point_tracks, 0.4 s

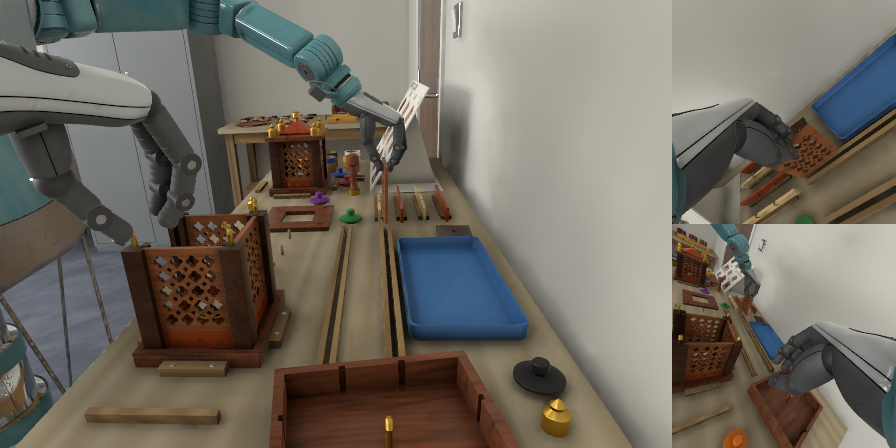R -140 -6 316, 11 75 65, 77 -47 42, 16, tips 15 31 125, 24 63 125, 6 63 126. L 92 -113 832, 10 94 33, -99 8 9, 1, tips 15 -38 124, 24 -55 125, 7 -54 126. Base. Camera 1153, -5 -94 -34
0: (50.3, 43.7, 0.238)
1: (113.7, 226.4, 0.308)
2: (162.3, 202.8, 0.323)
3: (0.015, 0.031, 0.125)
4: (0.024, 0.063, 0.125)
5: (0.006, 0.063, 0.126)
10: (379.4, 97.1, 0.792)
11: (378.3, 163.4, 0.833)
12: (389.5, 162.4, 0.831)
13: (0.015, -0.038, 0.124)
14: (0.024, -0.055, 0.125)
15: (0.007, -0.054, 0.126)
base: (0.000, 0.000, 0.000)

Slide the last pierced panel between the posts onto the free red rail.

0: (50.4, 43.6, 0.238)
1: (113.5, 226.4, 0.308)
2: (162.5, 202.6, 0.323)
10: (379.5, 95.7, 0.791)
11: (378.6, 162.0, 0.832)
12: (389.2, 161.1, 0.830)
13: (0.017, -0.052, 0.119)
14: (0.023, -0.049, 0.123)
15: (0.006, -0.046, 0.122)
